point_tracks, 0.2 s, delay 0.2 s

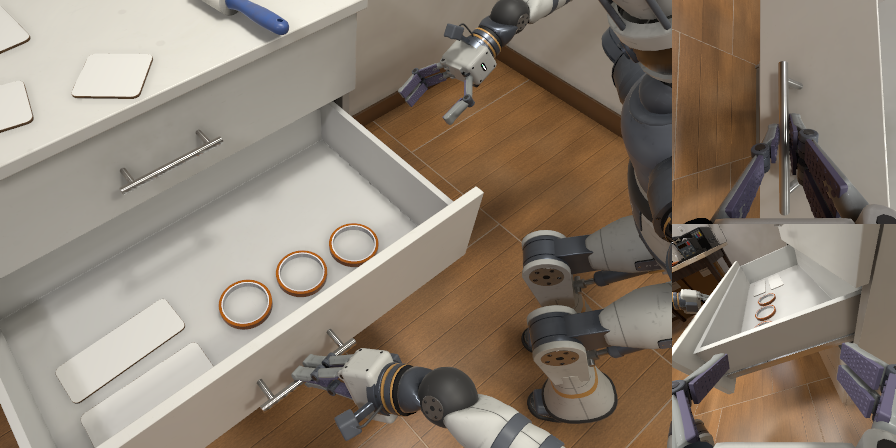R 164 -211 1044, -67 74 4, -46 -46 76, 120. L -34 219 819, -71 7 70, -39 -86 -32, 11. Camera 1355, -1 -60 -80
0: (467.6, 60.4, 1.039)
1: (446.6, 121.2, 0.991)
2: (402.5, 97.8, 1.097)
10: (374.7, 384.1, 0.736)
11: (307.3, 365.1, 0.815)
12: (316.1, 381.8, 0.824)

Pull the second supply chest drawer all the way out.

0: (467.7, 60.4, 1.039)
1: (446.7, 121.2, 0.991)
2: (402.6, 97.7, 1.097)
10: (381.1, 390.9, 0.730)
11: (314.3, 374.7, 0.810)
12: (320.0, 385.4, 0.817)
